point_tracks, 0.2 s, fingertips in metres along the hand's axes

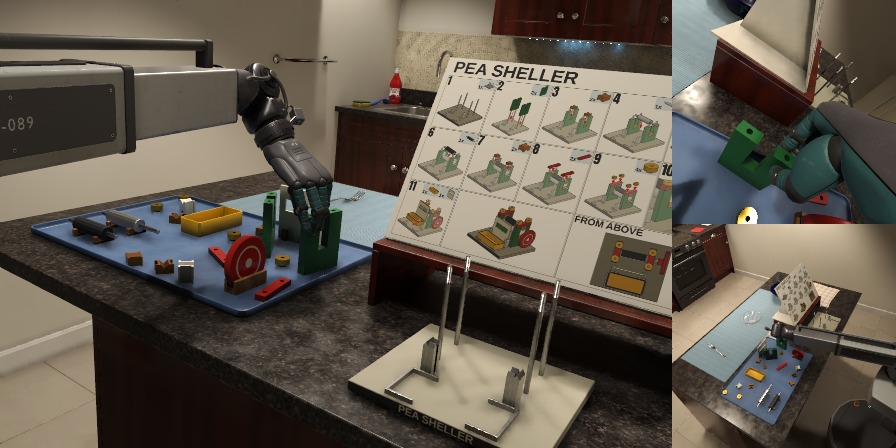R -41 -4 1000, 0 93 37, 75 25 -61, 10, tips 15 36 121, 20 62 122, 3 61 123, -12 77 119, -28 81 106. Base. Camera 381, 7 -95 -29
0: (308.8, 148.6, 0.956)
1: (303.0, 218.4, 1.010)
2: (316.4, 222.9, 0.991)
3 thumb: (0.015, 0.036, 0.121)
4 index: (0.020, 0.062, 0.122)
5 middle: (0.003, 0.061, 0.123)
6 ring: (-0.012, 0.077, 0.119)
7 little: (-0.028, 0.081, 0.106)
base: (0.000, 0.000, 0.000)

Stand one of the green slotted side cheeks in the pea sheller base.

0: (309.2, 141.8, 0.953)
1: (305.5, 212.9, 1.003)
2: (314.5, 215.9, 0.991)
3 thumb: (0.020, 0.067, 0.104)
4 index: (0.020, 0.045, 0.117)
5 middle: (0.004, 0.048, 0.117)
6 ring: (-0.013, 0.078, 0.119)
7 little: (-0.028, 0.081, 0.107)
